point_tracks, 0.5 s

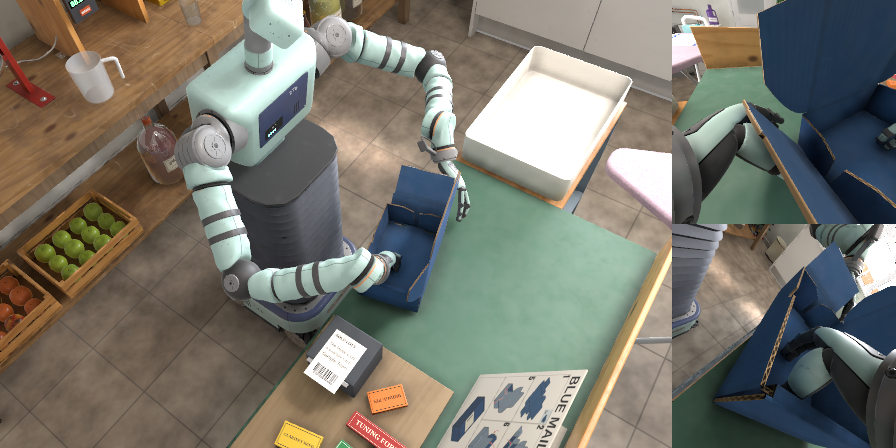R 118 126 1323, 14 61 78, 54 -71 45, 53, tips 12 6 104, 17 71 105, 3 72 105. L 259 -39 1377, -39 88 27, -84 -46 28, 81, tips 13 11 103, 18 -89 104, 3 -90 105. Base. Camera 1175, -6 -57 -82
0: (381.0, 247.5, 1.229)
1: (377.0, 288.4, 1.306)
2: (392.5, 265.0, 1.340)
3: (0.012, 0.006, 0.104)
4: (0.017, 0.071, 0.105)
5: (0.003, 0.072, 0.105)
10: (462.4, 163.0, 1.345)
11: (422.2, 198.2, 1.391)
12: (458.8, 216.7, 1.364)
13: (0.013, 0.011, 0.103)
14: (0.018, -0.089, 0.104)
15: (0.003, -0.090, 0.105)
base: (0.000, 0.000, 0.000)

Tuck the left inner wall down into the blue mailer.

0: (381.7, 250.3, 1.237)
1: (377.3, 290.8, 1.314)
2: (392.4, 267.9, 1.347)
3: (0.014, 0.007, 0.105)
4: (0.018, 0.072, 0.105)
5: (0.003, 0.073, 0.106)
10: (463.2, 171.1, 1.344)
11: (419.1, 202.6, 1.382)
12: (454.0, 224.6, 1.353)
13: (0.013, 0.010, 0.104)
